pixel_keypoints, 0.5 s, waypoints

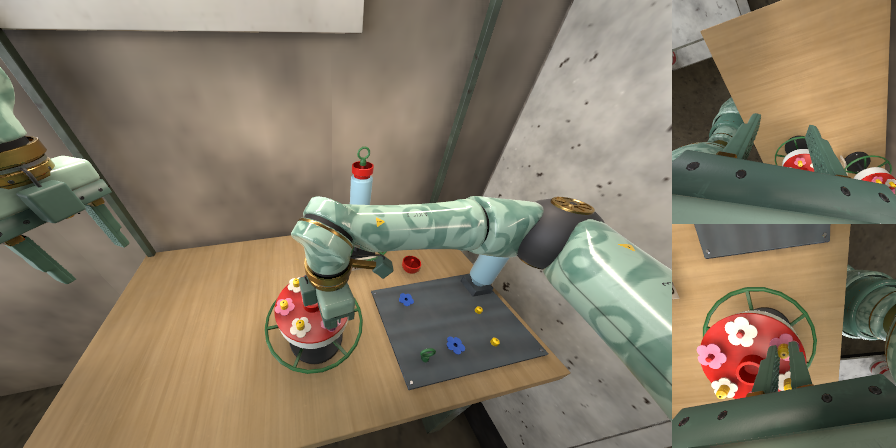R -12 173 418, 0 79 61, 31 59 -75, 14. L -340 43 312, 0 78 62, 31 -59 74, 60. Base. Head 0 38. Camera 541, 0 -79 -61

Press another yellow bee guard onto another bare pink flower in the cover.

R492572493491629482495643506 L180426502 B500500500 E499500
